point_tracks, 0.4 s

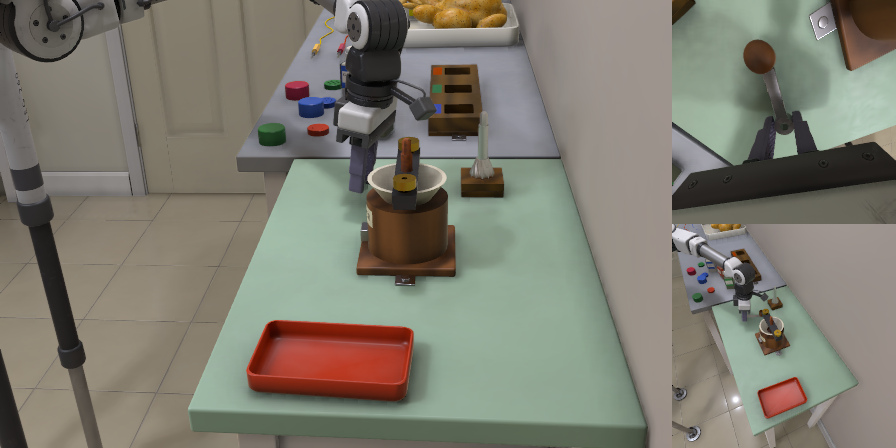R 36 -64 1201, -8 87 49, -38 42 -82, 24. Camera 512, -5 -89 -44
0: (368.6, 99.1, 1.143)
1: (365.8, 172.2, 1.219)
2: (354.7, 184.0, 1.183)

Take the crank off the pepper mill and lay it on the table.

0: (369.2, 113.3, 1.152)
1: (363.1, 188.2, 1.219)
2: (358.1, 193.7, 1.202)
